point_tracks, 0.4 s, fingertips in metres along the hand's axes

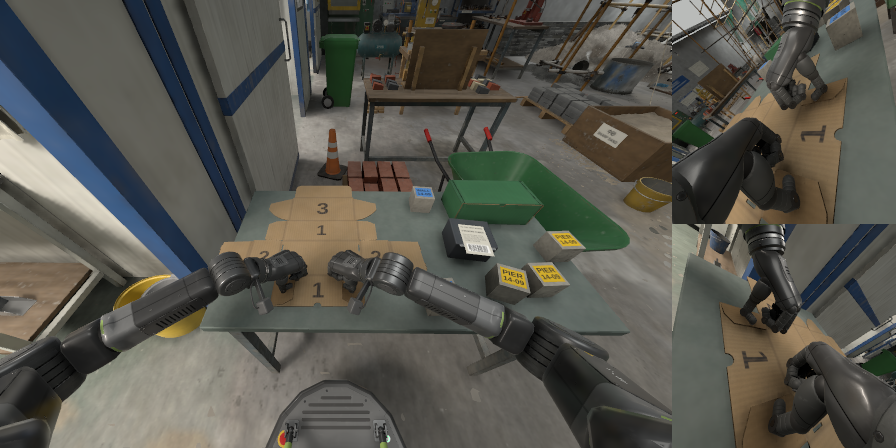R 3 162 652, -15 57 81, -75 -60 29, 7, tips 16 17 107, 19 35 72, 6 43 75, -10 40 66, -21 39 60. L -106 162 652, 16 57 81, -75 60 -27, 8, tips 16 -17 107, 19 -35 72, 6 -44 74, -10 -40 66, -21 -39 59. Base. Head 0 45. Camera 600, 0 -68 -73
0: (343.7, 260.7, 0.555)
1: (339.6, 281.8, 0.648)
2: (332.6, 275.6, 0.656)
3 thumb: (0.016, 0.017, 0.107)
4 index: (0.019, 0.035, 0.072)
5 middle: (0.006, 0.043, 0.075)
6 ring: (-0.010, 0.040, 0.066)
7 little: (-0.021, 0.039, 0.060)
10: (284.9, 260.7, 0.556)
11: (294.9, 281.7, 0.649)
12: (302.5, 275.4, 0.656)
13 thumb: (0.016, -0.017, 0.107)
14 index: (0.019, -0.035, 0.072)
15 middle: (0.006, -0.044, 0.074)
16 ring: (-0.010, -0.040, 0.066)
17 little: (-0.021, -0.039, 0.059)
base: (0.000, 0.000, 0.000)
head: (0.000, 0.777)

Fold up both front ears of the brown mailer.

0: (350.7, 253.7, 0.535)
1: (345.5, 276.5, 0.628)
2: (338.3, 270.1, 0.636)
6 ring: (-0.010, 0.041, 0.066)
7 little: (-0.021, 0.039, 0.059)
10: (276.2, 253.7, 0.536)
11: (288.0, 276.4, 0.629)
12: (295.8, 270.0, 0.636)
13 thumb: (0.016, -0.017, 0.106)
15 middle: (0.006, -0.044, 0.075)
16 ring: (-0.009, -0.040, 0.066)
17 little: (-0.021, -0.039, 0.060)
